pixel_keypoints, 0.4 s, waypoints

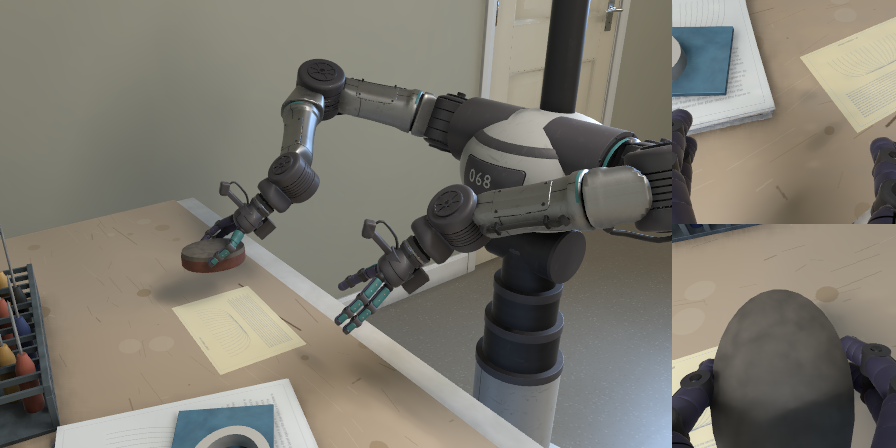R -194 41 980, -75 66 4, -28 -39 88, 57, tips 0 -36 96, 8 31 97, -8 33 97. L 12 96 765, -77 59 22, 0 -35 94, 83, tips 0 50 96, 8 -49 97, -8 -49 97. Camera 513, -1 -92 -40

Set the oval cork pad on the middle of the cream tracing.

R452502442399604436388574424t500517499i500488499m500486499 L587530500t500500500m500500500
